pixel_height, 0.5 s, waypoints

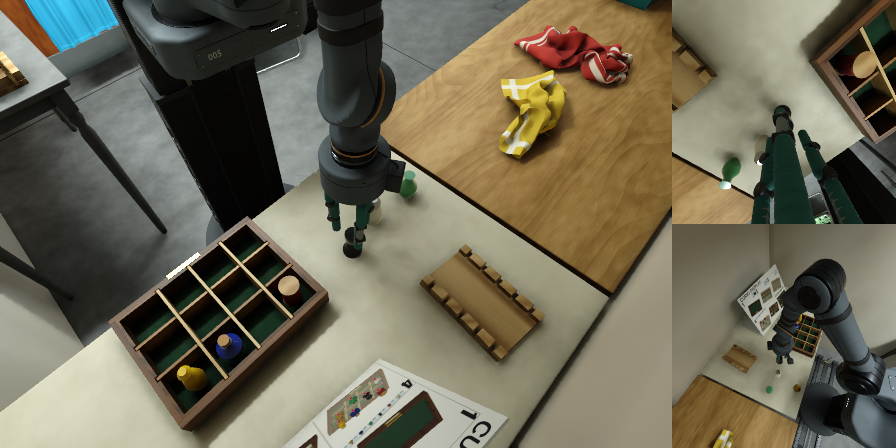R 13 591 366, 0 100 0, -71 0 -70, 47. Base. Camera 672, -3 84 54, 100 3 0

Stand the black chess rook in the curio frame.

R352235054500500500499 B500500500
